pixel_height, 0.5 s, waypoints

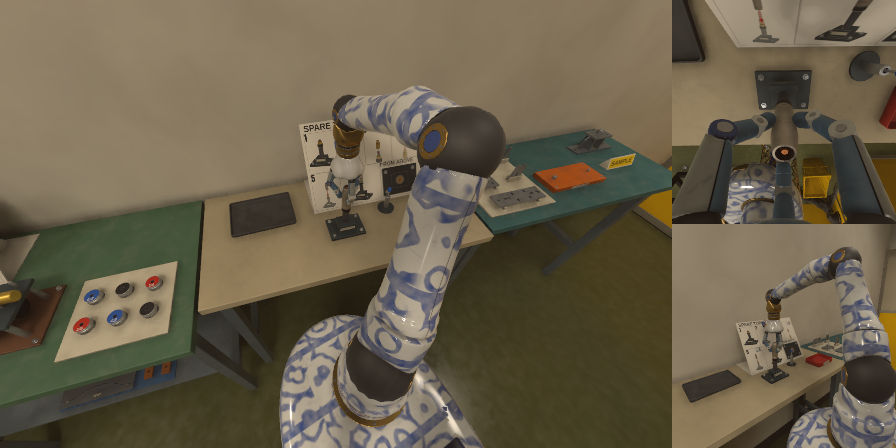R 32 526 559, 1 100 0, 97 -1 -25, 23, tips 0 -19 146, 17 10 146, -18 10 146. Base. Camera 678, 0 76 65, 100 0 0

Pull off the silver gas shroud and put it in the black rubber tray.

R346182202500500500485t500517491i478488487m522488486 B500500500
